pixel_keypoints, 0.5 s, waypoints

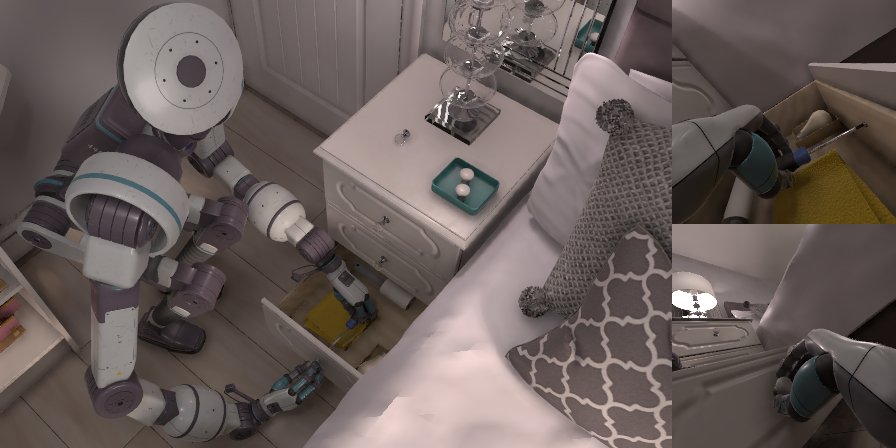R -72 405 1961, 65 -64 42, 57 4 -82, 26, tips 20 34 153, 34 81 154, 9 82 155. L 65 263 2036, 23 68 69, -75 -33 57, 25, tips 21 -34 153, 33 -78 154, 9 -80 154. Base. Camera 2018, -3 -57 -82

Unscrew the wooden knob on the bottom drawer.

R445760500465701491482726509t501489500i500510500m500510499 L512596500516630498525636502t503461485i498517494m499518492 B500500500
